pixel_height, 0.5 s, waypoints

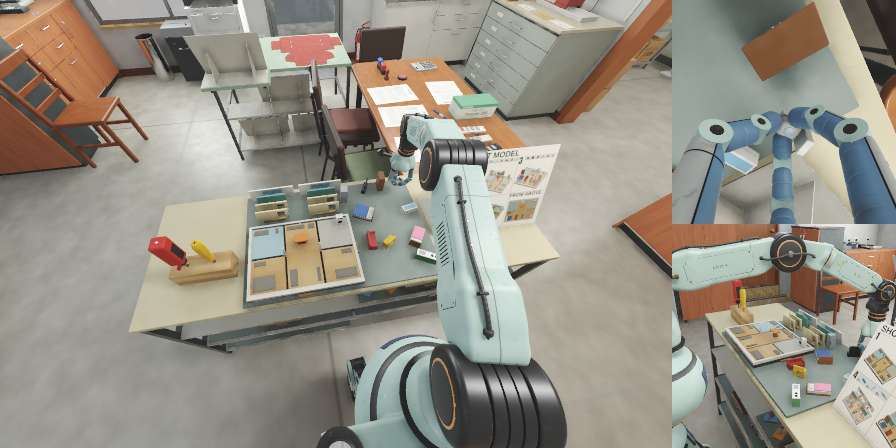R 249 696 678, 0 100 1, 83 -1 56, 11, tips 0 -11 145, 13 5 146, -14 6 146. Base. Camera 774, 0 83 56, 100 0 0

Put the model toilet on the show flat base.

R372183119500470499489t500505497i487497494m513496494 B500500500
